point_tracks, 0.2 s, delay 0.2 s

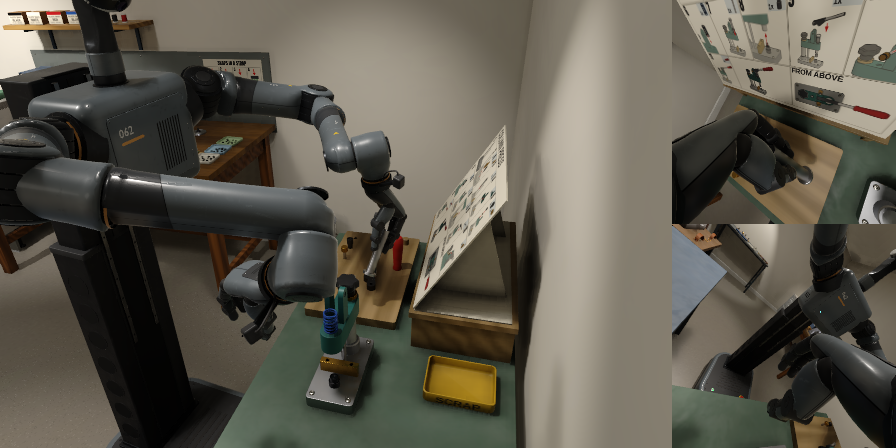R -131 148 754, -3 71 71, -76 -48 45, 44, tips 17 16 124, 26 77 125, 6 77 125, -13 40 67. L 101 48 1096, -28 95 16, -69 -9 -72, 9, tips 16 -29 123, 24 -55 126, 6 -54 125, -13 -41 58. Base. Camera 742, -4 -87 -48
0: (241.6, 269.5, 0.669)
1: (264.3, 331.5, 0.740)
2: (235.9, 307.7, 0.769)
3: (0.017, 0.016, 0.124)
4: (0.026, 0.077, 0.125)
5: (0.006, 0.077, 0.125)
6: (-0.013, 0.040, 0.067)
10: (396.4, 193.0, 1.077)
11: (376.0, 244.0, 1.086)
12: (384.1, 244.7, 1.107)
13: (0.016, -0.029, 0.123)
14: (0.024, -0.055, 0.126)
15: (0.006, -0.054, 0.125)
16: (-0.013, -0.041, 0.058)
base: (0.000, 0.000, 0.000)

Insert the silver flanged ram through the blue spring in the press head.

0: (256.4, 220.4, 0.676)
1: (272.7, 284.2, 0.752)
2: (254.5, 254.6, 0.786)
4: (0.027, 0.077, 0.125)
10: (394.2, 190.9, 1.079)
11: (367.0, 237.7, 1.060)
12: (371.4, 240.7, 1.076)
13: (0.020, -0.059, 0.111)
14: (0.022, -0.036, 0.117)
15: (0.006, -0.041, 0.117)
16: (-0.013, -0.041, 0.057)
